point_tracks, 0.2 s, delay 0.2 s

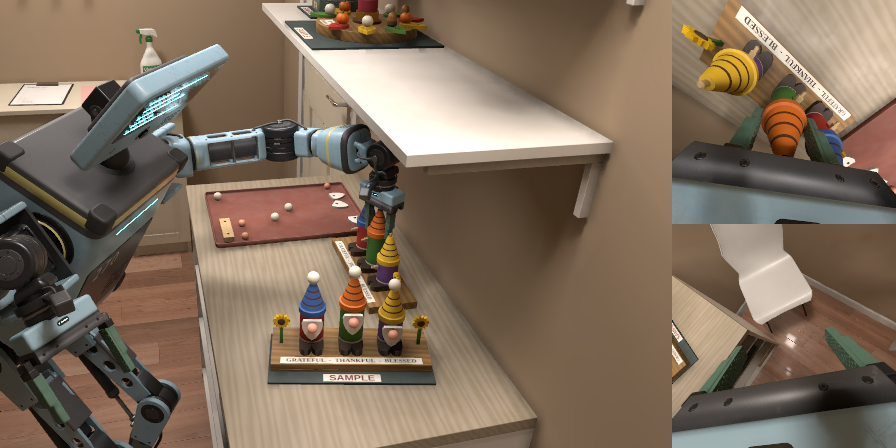R -343 233 909, 46 87 16, -48 40 -78, 110. L 109 14 1639, -4 88 48, -69 -37 62, 57. Base. Camera 920, 5 -88 -48
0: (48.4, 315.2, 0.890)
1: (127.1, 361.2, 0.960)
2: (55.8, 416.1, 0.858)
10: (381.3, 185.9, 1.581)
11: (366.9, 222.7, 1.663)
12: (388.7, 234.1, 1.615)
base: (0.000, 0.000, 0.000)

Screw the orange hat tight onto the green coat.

0: (48.7, 315.3, 0.890)
1: (127.3, 361.3, 0.960)
2: (56.1, 416.1, 0.858)
10: (381.3, 185.9, 1.581)
11: (364.8, 221.7, 1.667)
12: (390.9, 235.2, 1.610)
